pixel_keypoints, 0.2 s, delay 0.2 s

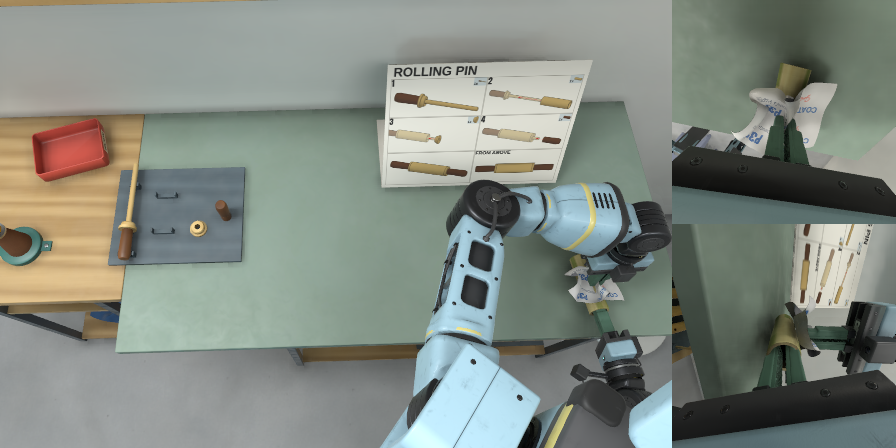R 554 175 1067, -8 -84 54, -28 -50 -82, 7. L 550 117 1065, 2 54 84, 100 -7 2, 3. Base. Camera 1097, 0 -37 -93

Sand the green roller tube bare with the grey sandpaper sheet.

R780704500758626505759616494 L787563487768601488754604488 B500500500
